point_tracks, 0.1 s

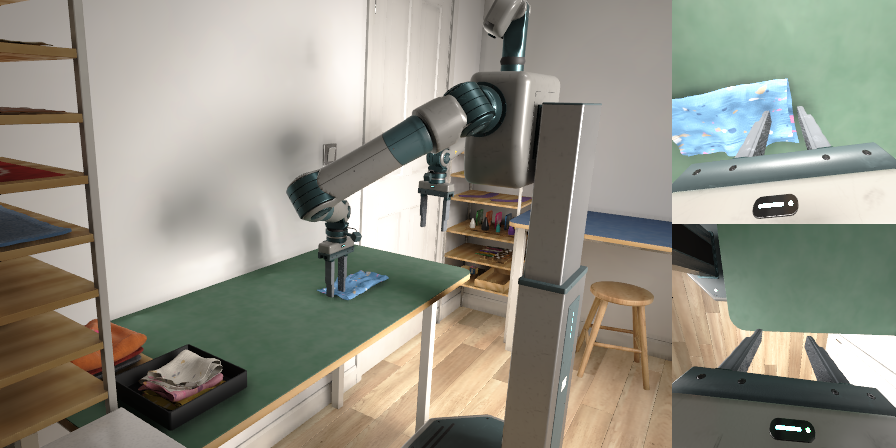R 367 7 1973, -3 97 23, -73 -18 65, 80. L 0 211 1668, -1 97 24, -60 19 -78, 49. Base. Camera 1396, 2 -97 -24
0: (434.6, 193.5, 1.945)
1: (443.9, 227.2, 1.940)
2: (421.2, 222.4, 2.006)
10: (335.4, 253.2, 1.639)
11: (328.3, 292.4, 1.641)
12: (341.3, 286.2, 1.695)
base: (0.000, 0.000, 0.000)

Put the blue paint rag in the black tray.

10: (335.4, 254.3, 1.639)
11: (328.2, 293.4, 1.642)
12: (341.2, 287.2, 1.696)
